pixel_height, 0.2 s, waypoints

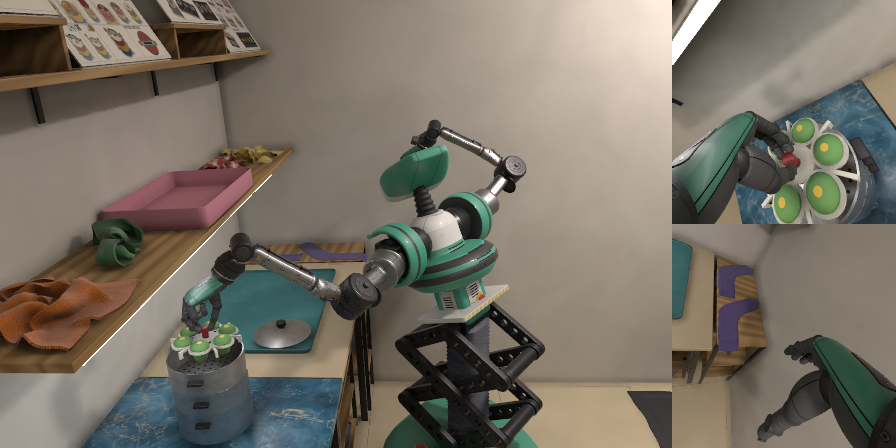R 256 540 2187, -1 100 1, -73 -1 68, 96, tips 15 -12 123, 21 106 124, 4 106 125, -13 107 122, -28 104 102. L -364 622 1195, -4 100 -4, 99 5 13, 13, tips 16 -32 124, 23 -61 125, 6 -59 125, -10 -43 56, -22 -42 51. Base. Camera 885, -2 31 95, 100 8 0

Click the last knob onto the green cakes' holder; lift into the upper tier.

R410176344 L202329260499500500487t501482494i499509497m499510495r500500500l501501500 B500500500
